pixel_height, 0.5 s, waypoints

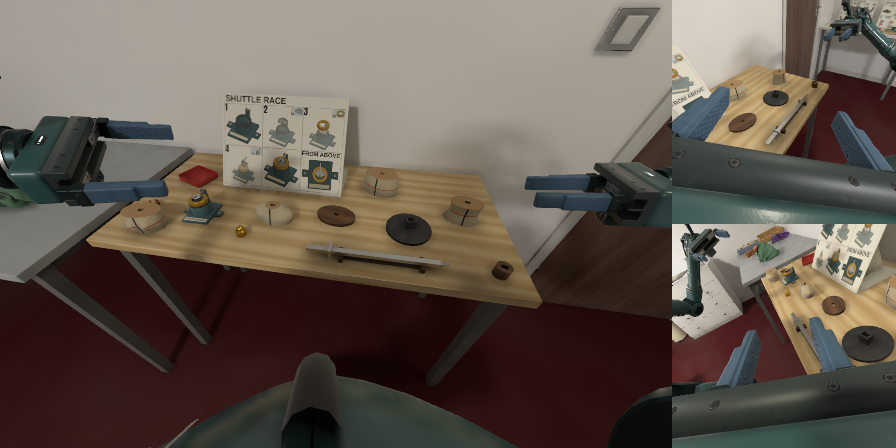R 306 211 306, -91 23 35, 39 15 91, 53. L -240 158 309, 92 17 34, 30 21 -93, 110. Base. Head -4 42. Camera 487, 0 67 74, 100 0 0

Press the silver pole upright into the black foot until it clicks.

R493175234459554490492 L158157329
